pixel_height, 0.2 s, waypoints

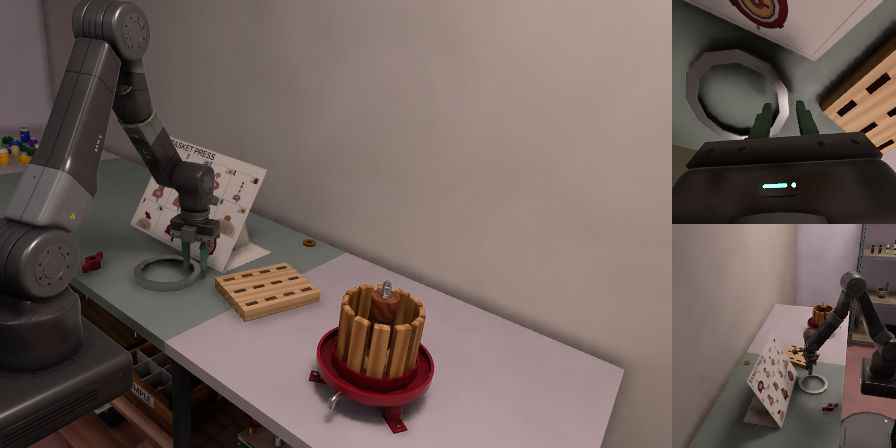R -294 594 1104, 0 100 0, 99 0 -17, 34. Base. Camera 643, 4 38 93, 99 -11 0

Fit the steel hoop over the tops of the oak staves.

R194264045
